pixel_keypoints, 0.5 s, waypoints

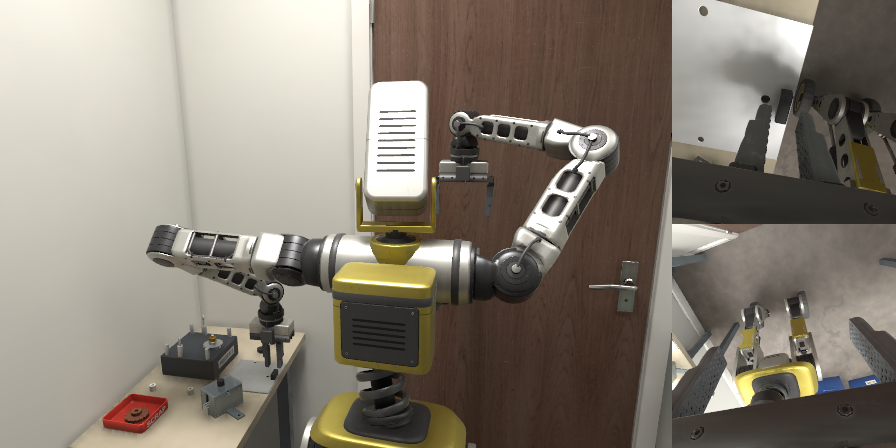R 308 -33 1175, 2 97 23, 96 5 -29, 110. L -169 376 1307, 2 97 23, 98 3 -21, 23. Base. Camera 707, -2 -97 -23

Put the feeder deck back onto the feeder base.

L435658504 B500500500
